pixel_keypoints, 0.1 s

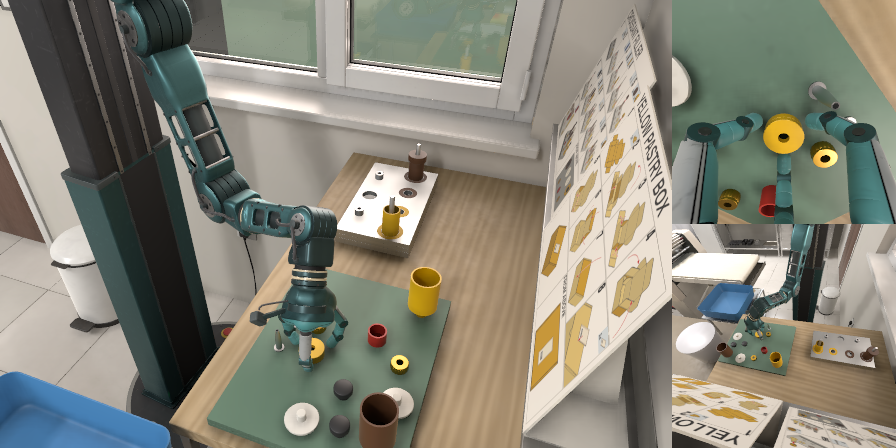R -45 229 967, 1 79 61, 12 -61 78, 58, tips 0 -37 152, 32 19 152, -33 19 153. Base. Camera 810, -1 -79 -61

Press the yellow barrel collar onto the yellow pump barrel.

R472615500472706503478660497t500504500i496498500m505497499 B500500500
